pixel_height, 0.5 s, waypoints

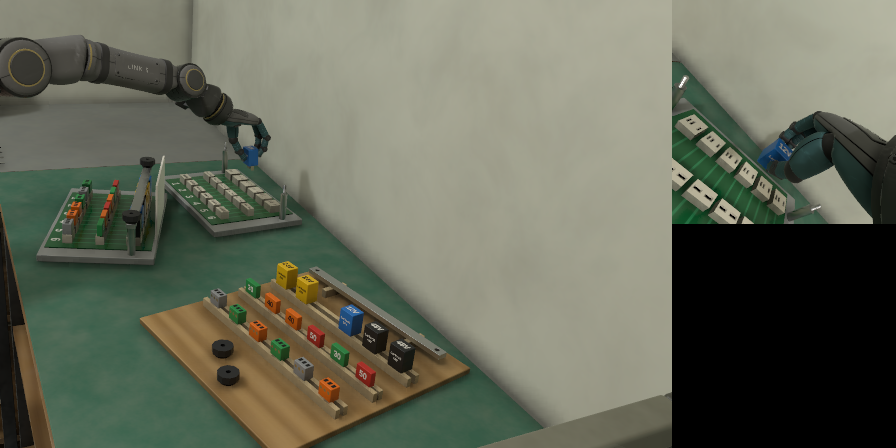R -126 476 1435, 22 96 14, 82 -26 51, 18, tips 12 24 105, 20 55 105, 5 55 105. Base. Camera 590, 4 39 92, 99 -11 0

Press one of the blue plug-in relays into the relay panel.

R249152113500500500485t501511497i499495499m500495498 B507605500
